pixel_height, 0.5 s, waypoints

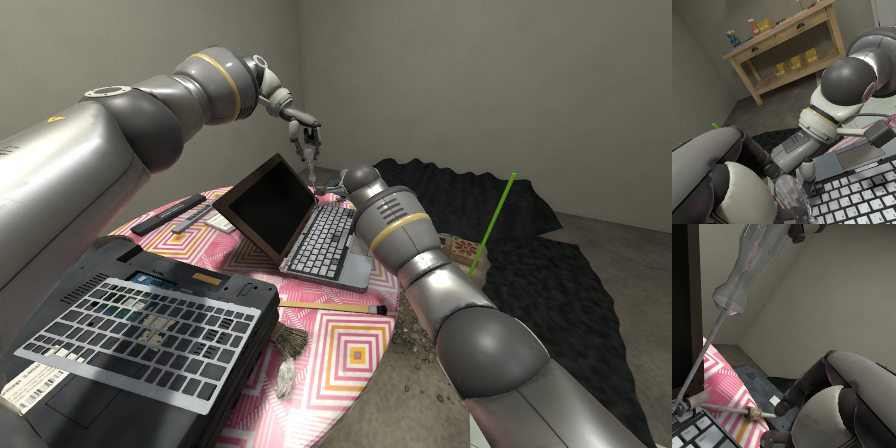R 19 319 542, -12 90 41, 4 -41 91, 7, tips 13 25 105, 13 53 106, 6 37 62, -8 34 55, -18 33 50. L -62 200 519, 10 96 -25, -99 11 0, 7, tips 14 -25 104, 13 -51 105, 5 -38 52, -9 -36 47, -18 -35 43. Camera 386, 0 61 79, 100 0 0

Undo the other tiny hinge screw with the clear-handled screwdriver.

R342194067500500500499t500501500i500500500m500500500l500500500 L309156183499487500493t499483494i503517493m500500500r500501500l501501501
